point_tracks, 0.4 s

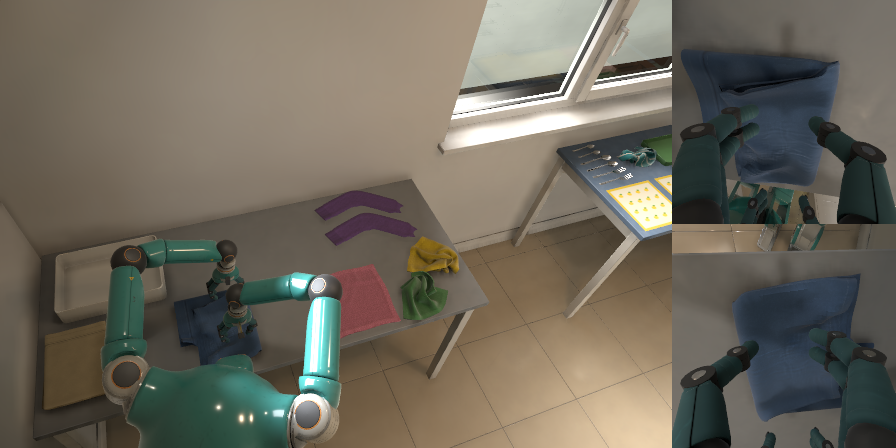R -334 371 1595, -16 66 73, -93 15 -35, 56, tips 0 -37 146, 12 36 147, -12 36 147. L -394 242 1683, -18 67 72, 92 -14 36, 55, tips 0 37 146, 12 -36 147, -12 -36 147. Base. Camera 1567, 7 -65 -76
0: (236.5, 314.3, 1.507)
1: (247.3, 330.3, 1.608)
2: (224.8, 335.6, 1.581)
3: (0.000, -0.037, 0.146)
4: (0.012, 0.036, 0.147)
5: (-0.012, 0.036, 0.147)
10: (224.8, 271.0, 1.596)
11: (234.9, 289.0, 1.696)
12: (213.7, 293.0, 1.670)
13: (0.000, 0.037, 0.146)
14: (0.012, -0.036, 0.147)
15: (-0.012, -0.036, 0.147)
base: (0.000, 0.000, 0.000)

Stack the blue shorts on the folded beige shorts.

0: (251.5, 311.8, 1.526)
1: (259.9, 328.4, 1.625)
2: (237.7, 333.1, 1.597)
10: (238.3, 271.3, 1.621)
11: (246.3, 289.3, 1.721)
12: (225.4, 292.8, 1.692)
